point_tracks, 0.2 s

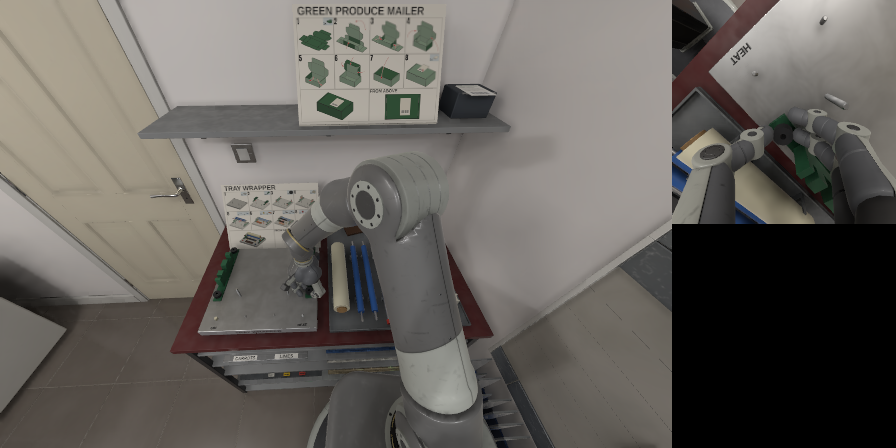R -101 241 827, 0 72 69, -78 -43 45, 24, tips 0 -26 175, 30 14 175, 0 22 177, -30 115 165. Base. Camera 816, 0 -72 -69
0: (304.5, 269.4, 0.745)
1: (311.9, 291.7, 0.817)
2: (303.2, 284.9, 0.837)
3: (0.000, -0.026, 0.175)
4: (0.030, 0.014, 0.175)
5: (0.000, 0.022, 0.177)
6: (-0.030, 0.115, 0.165)
base: (0.000, 0.000, 0.000)

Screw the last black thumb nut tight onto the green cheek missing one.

0: (304.2, 269.4, 0.745)
1: (313.3, 289.8, 0.823)
2: (301.4, 286.7, 0.832)
3: (0.000, -0.027, 0.175)
4: (0.030, 0.017, 0.175)
6: (-0.030, 0.116, 0.165)
